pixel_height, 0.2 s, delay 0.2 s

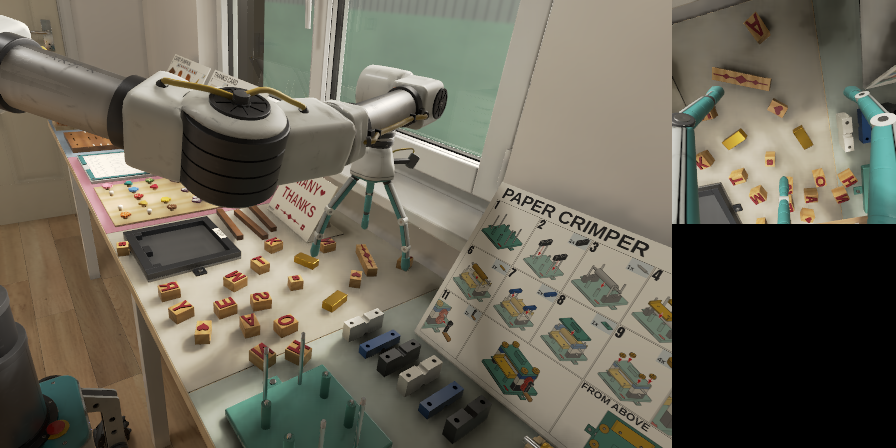R 87 399 726, -1 100 0, -13 0 -99, 175, tips 0 -96 200, 83 48 200, -83 48 200. Base. Camera 495, 4 44 90, 100 -9 0

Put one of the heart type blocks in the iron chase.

R358260062500500500500i500500500m500500500 B500500500
